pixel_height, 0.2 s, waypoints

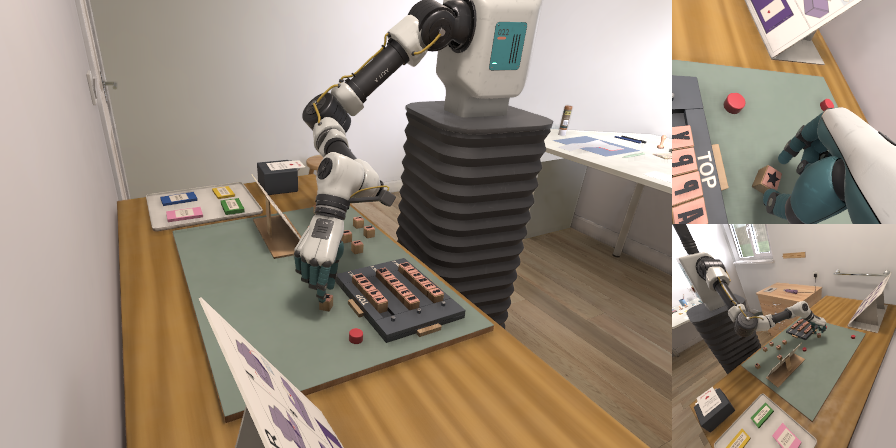R -10 477 693, 0 100 0, -33 0 -94, 17, tips 15 24 124, 15 69 126, 6 44 74, -10 40 66, -21 39 60. Base. Camera 534, 1 44 90, 100 -2 0

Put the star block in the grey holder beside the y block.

R326295042500500500492t500505500i500493500m500500500r500500499l501500499 B500500500
